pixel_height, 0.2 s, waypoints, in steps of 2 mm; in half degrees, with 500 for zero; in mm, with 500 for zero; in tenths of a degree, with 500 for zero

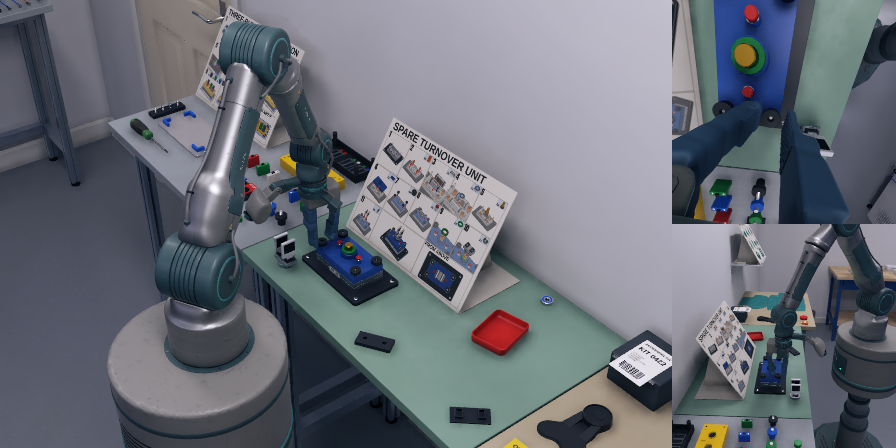R -77 1281 1728, 1 100 -1, -89 0 -46, 29. Base. Camera 2218, -1 58 81, 100 2 0

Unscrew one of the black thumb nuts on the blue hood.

R314237468501560500501 B499499500
